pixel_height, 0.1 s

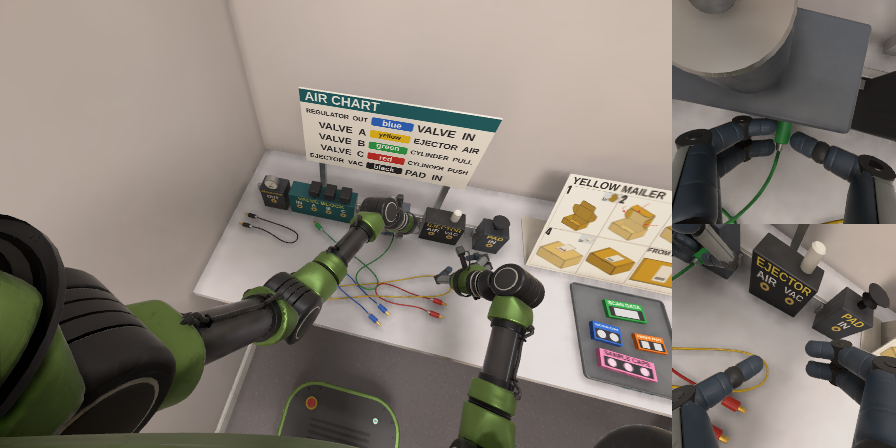R 336 788 370, 17 72 67, 90 -40 20, 40, tips 0 -29 130, 12 28 131, -12 28 131. L 188 862 523, 4 94 35, 99 0 -13, 13, tips 0 14 126, 12 -16 130, -12 -15 129. Base. Camera 903, 0 84 54, 100 0 0

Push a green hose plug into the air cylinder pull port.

R458264115500500500499t500500500i500500500m500500500 L394230052504500494530t500516503i500486501m500485502
